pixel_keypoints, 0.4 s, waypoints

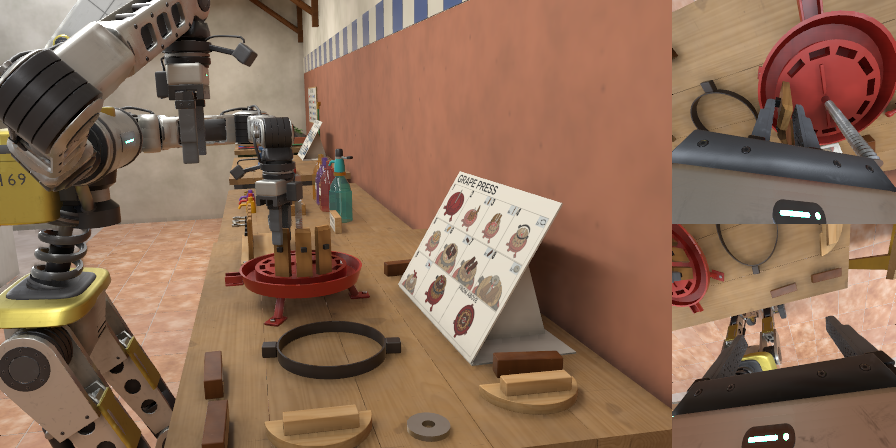R -206 -107 842, 3 98 22, 14 21 -97, 110. L -110 26 1169, 3 98 21, 37 -21 91, 26. Base. Camera 445, -3 -98 -22

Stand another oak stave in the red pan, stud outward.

R352262500 L440396493449481496438488491 B500500500
